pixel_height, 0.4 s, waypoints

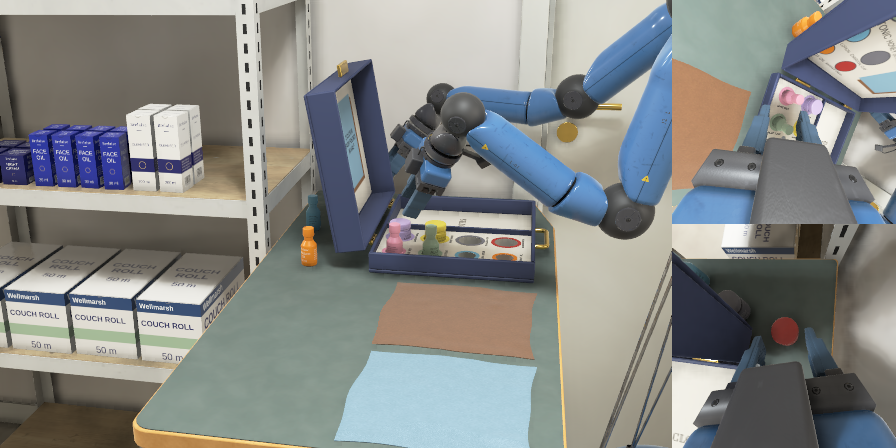R 109 581 2020, -61 79 -3, -4 1 100, 58. L 131 498 1528, -35 83 44, 3 -46 89, 40. Base. Camera 661, -1 33 94, 100 2 0

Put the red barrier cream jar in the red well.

R375182052500500500500 L389200177531473481500 B500500500
